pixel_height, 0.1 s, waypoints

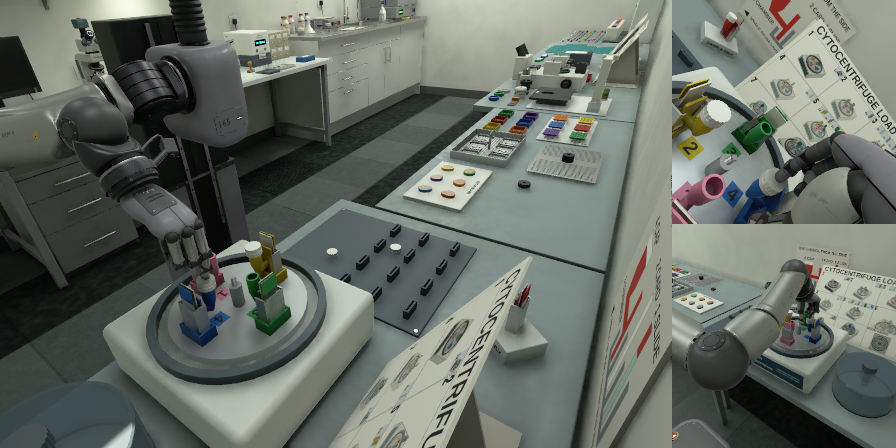R -203 300 400, 2 100 -1, 82 -2 -58, 21, tips 13 16 105, 13 63 106, 5 37 62, -8 34 55. Base. Camera 489, -3 52 85, 100 5 0

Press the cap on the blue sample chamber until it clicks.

R186254208501501502499t500500500i500500499m500500499r500500499 B500500500
